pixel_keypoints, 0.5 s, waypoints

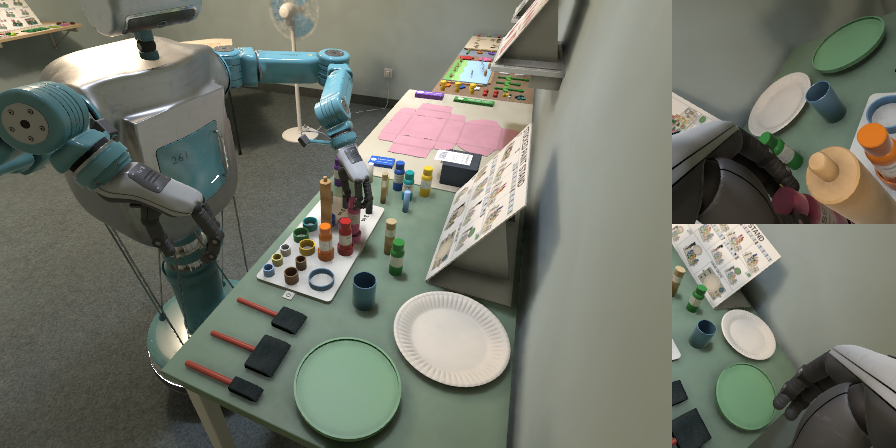R -207 35 527, 1 80 60, 100 4 -6, 41, tips 15 19 124, 21 75 126, 4 75 125. L 43 -56 938, 1 79 61, -59 -49 64, 20, tips 15 -30 124, 22 -64 125, 4 -66 125. Base. Camera 1419, -1 -79 -61

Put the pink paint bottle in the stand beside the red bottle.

R328424500330534500374537500t500500500m500500500 L516415517513473511519481521t502487496i499509497m500504498 B500500500
